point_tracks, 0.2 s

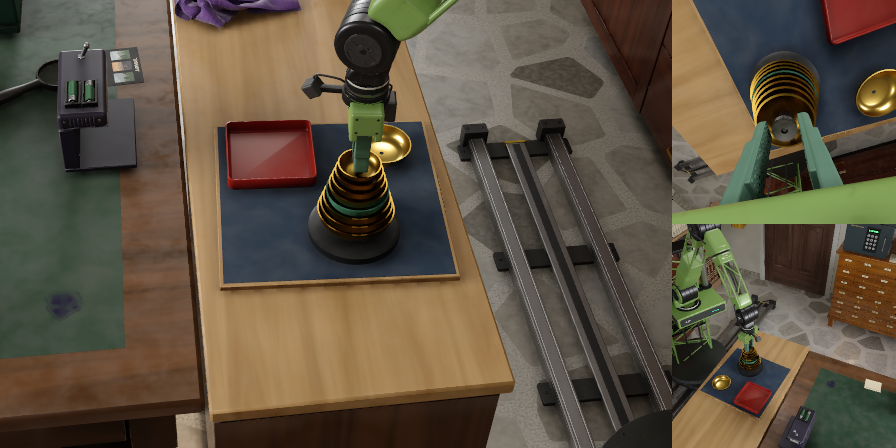R 37 -96 1715, -5 70 71, -3 -72 70, 32. Camera 1332, 5 -69 -72
0: (364.4, 99.6, 1.629)
1: (359.7, 172.0, 1.697)
2: (358.3, 149.2, 1.733)

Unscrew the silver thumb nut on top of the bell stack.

0: (364.5, 99.7, 1.629)
1: (359.7, 169.6, 1.700)
2: (358.6, 151.7, 1.729)
